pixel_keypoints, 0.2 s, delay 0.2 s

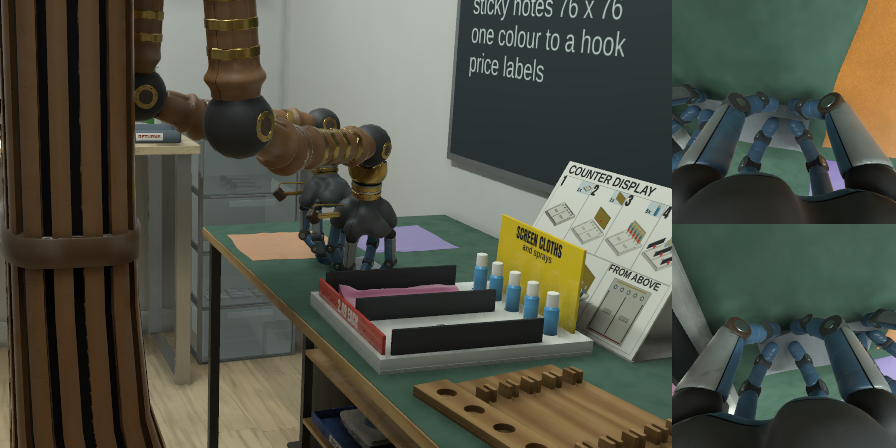R 48 105 1888, -6 90 43, 42 -37 83, 25, tips 0 -21 179, 26 0 179, 0 23 179, -25 0 179. L -9 69 2033, 8 100 5, -90 5 42, 27, tips 0 21 178, 24 0 179, 0 -25 179, -23 0 179. Base. Camera 548, 4 -97 -23

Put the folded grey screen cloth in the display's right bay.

R528497499522581503527572496t500507500i492500500m500491500r508500500 L492464502489546501503545504t500493501i491500500m500508500r509500500 B500500500
